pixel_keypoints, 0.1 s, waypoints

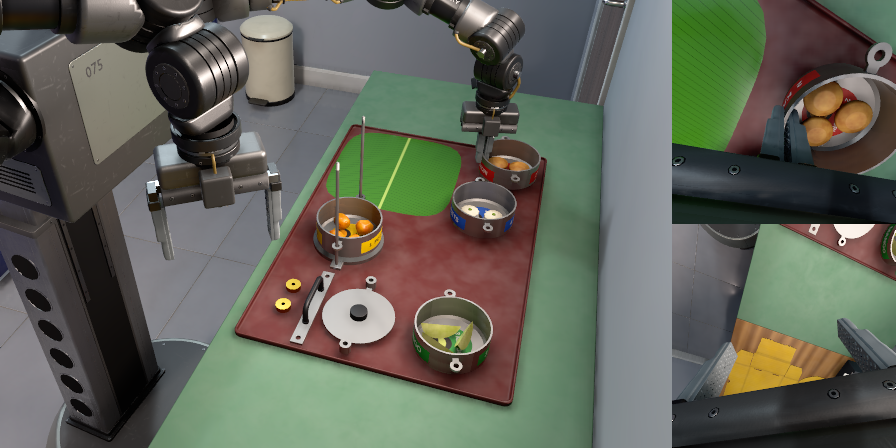R -131 15 767, 0 77 64, 96 -18 22, 110. L 314 -146 1441, -1 76 64, 100 5 -4, 3. Base. Camera 867, 1 -77 -64

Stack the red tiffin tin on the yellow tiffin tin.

R372387500 L650277454644356457637355457 B500500501
